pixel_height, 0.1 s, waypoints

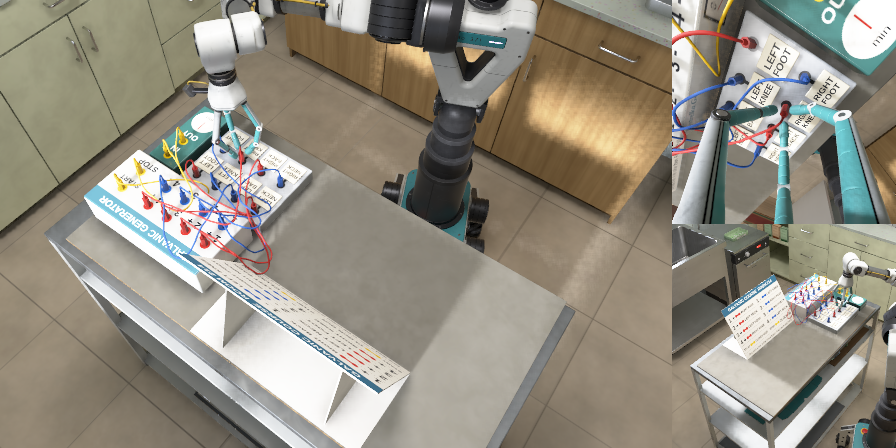R -219 1064 905, 6 99 -12, 59 6 81, 22, tips 0 -18 200, 14 8 199, -15 9 199. Base. Camera 1157, 1 84 55, 100 -1 0

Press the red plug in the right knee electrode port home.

R240149091499500500491t500505500i497498500m504498500 B500500500
